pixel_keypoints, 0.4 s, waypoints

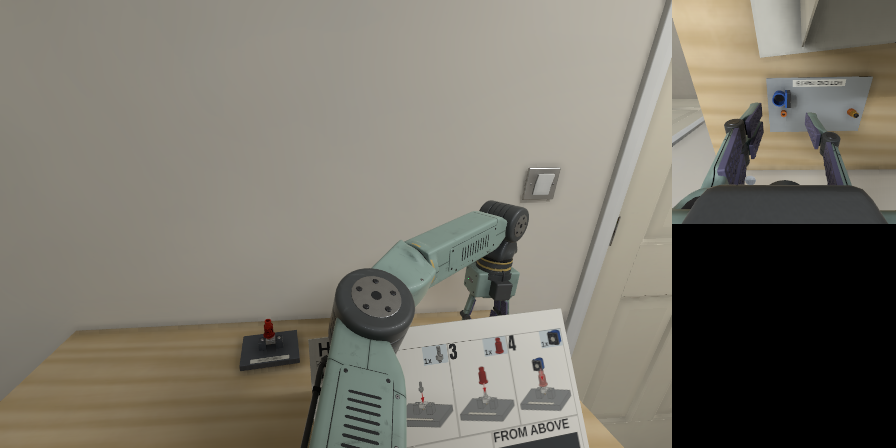R 314 225 664, 0 94 33, -100 2 -7, 55. Base. Camera 1373, 0 -94 -34

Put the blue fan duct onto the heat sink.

R649620534656686533624690533
